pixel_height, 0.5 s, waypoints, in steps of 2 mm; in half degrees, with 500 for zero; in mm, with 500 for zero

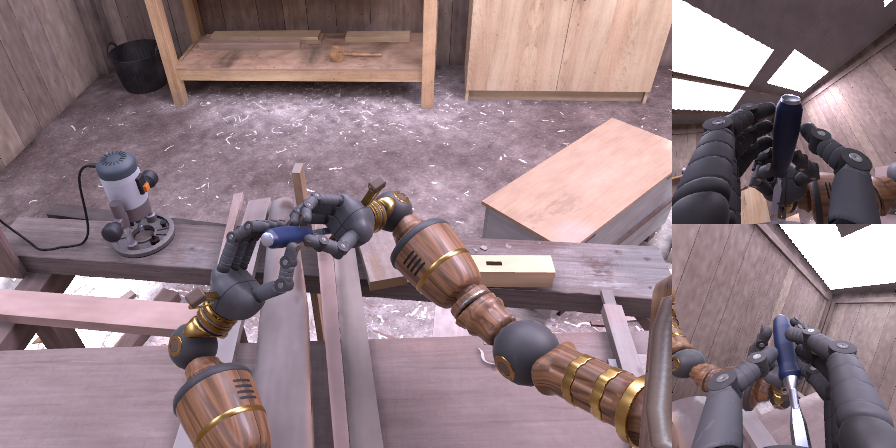R -90 575 657, -61 -42 -67, -55 -39 74, 19, tips 0 -16 144, 23 10 145, 0 21 147, -23 15 147. L -127 551 617, 66 -71 26, 64 35 -68, 31, tips 0 28 145, 23 -19 147, 0 -21 146, -23 -20 147. Camera 1711, -5 65 76, 100 8 0

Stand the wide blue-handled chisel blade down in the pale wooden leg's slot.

R305231568500500500486t500511496i500500500m500487496r500498499 L277238580500499500480t500476492i500513496m500513496r500515495
